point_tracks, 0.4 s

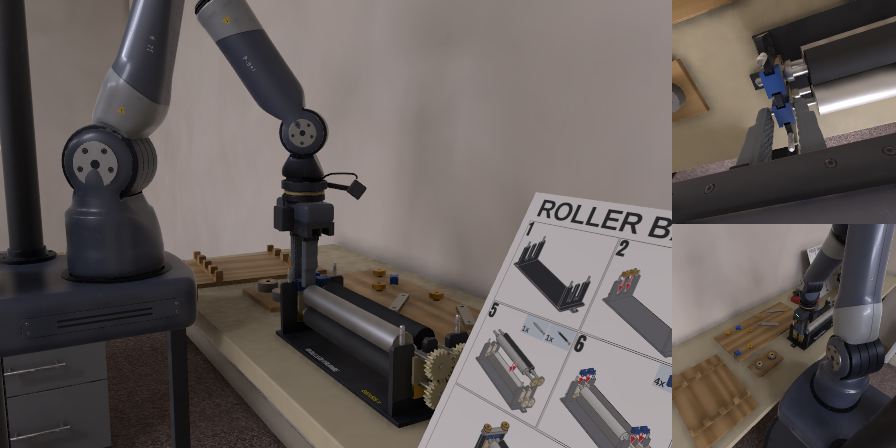R -50 82 948, -1 99 17, 49 16 -86, 24. Base. Camera 337, 0 -99 -17
0: (303.2, 199.6, 0.928)
1: (296.6, 272.4, 0.967)
2: (309.2, 279.0, 0.929)
base: (0.000, 0.000, 0.000)

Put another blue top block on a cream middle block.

0: (307.6, 179.3, 0.932)
1: (299.6, 252.2, 0.974)
2: (314.8, 258.8, 0.930)
